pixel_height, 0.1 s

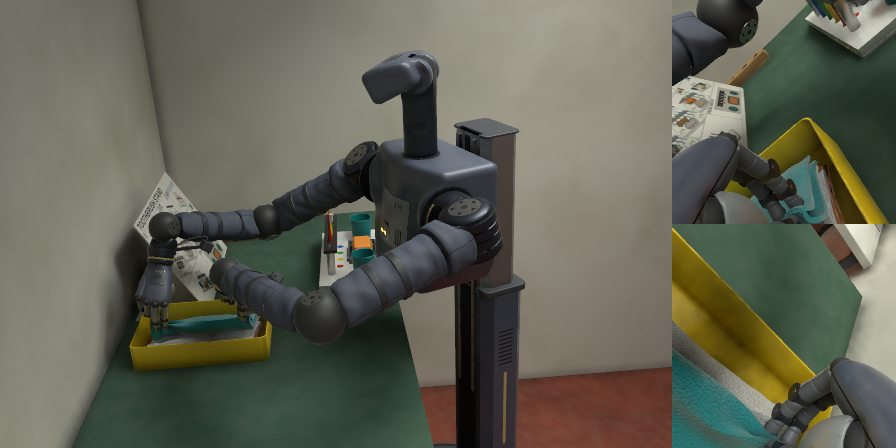R -470 829 1483, -21 96 17, 0 17 -98, 0, tips 17 41 124, 24 57 126, 6 54 124, -10 43 56, -22 41 51. L -277 830 1488, -7 98 17, 3 17 -98, 0, tips 15 -42 123, 24 -57 126, 5 -56 125, -10 -43 56, -22 -42 51. Base. Camera 906, -3 38 92, 100 7 0

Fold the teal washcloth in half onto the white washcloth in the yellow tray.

R161325070t501519492i498489496m499492496r500500500l501499501 L243319070500500500501t502484494i498510496m500510495r500500500l501501501 B500500500
